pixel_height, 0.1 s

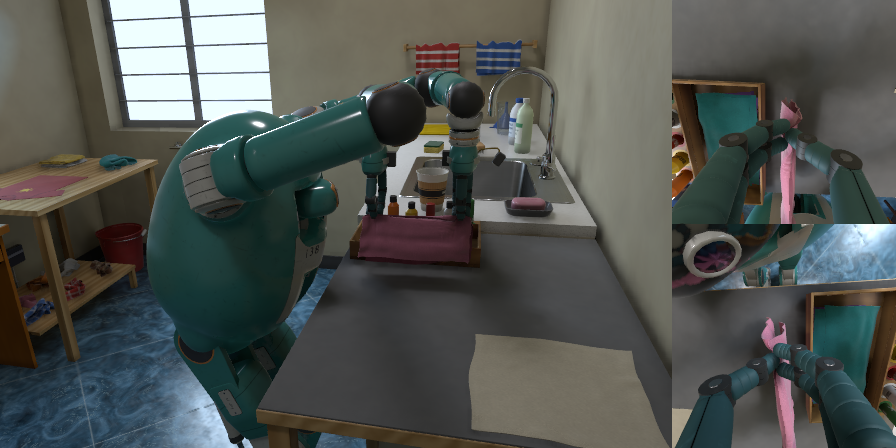R 71 379 1103, -1 100 0, 25 0 97, 0, tips 0 -13 143, 12 -3 145, -12 -1 143. L 253 376 1063, 1 100 1, -25 1 -97, 0, tips 0 10 145, 12 -2 146, -12 -3 146. Base. Camera 524, -1 35 94, 100 4 0

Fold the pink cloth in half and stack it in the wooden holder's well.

R373209144500500500500t500515493i500487493m500492496 L459211148500500500501t500481490i500515492m500515492 B500500500
